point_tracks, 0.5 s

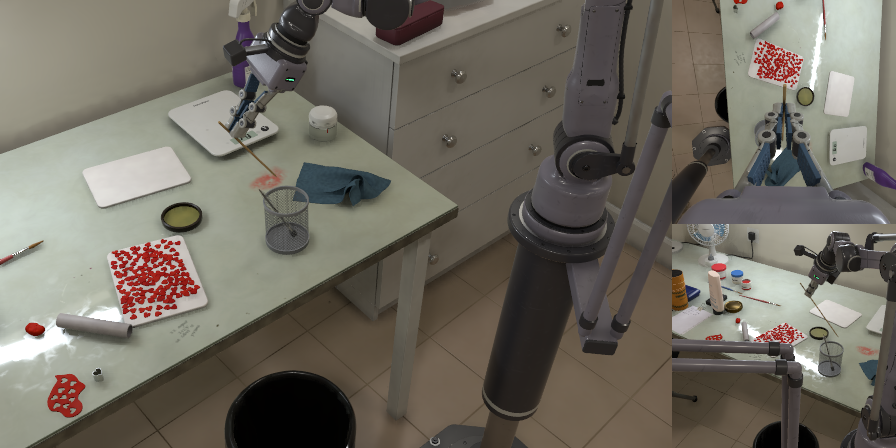R -150 -153 1116, -52 68 51, -56 -72 40, 3. Camera 917, 2 -75 -66
0: (274.7, 61.2, 1.054)
1: (241.4, 128.5, 1.111)
2: (234.0, 118.6, 1.120)

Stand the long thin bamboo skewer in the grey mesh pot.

0: (284.0, 40.0, 1.079)
1: (243.9, 107.4, 1.118)
2: (240.7, 100.8, 1.132)
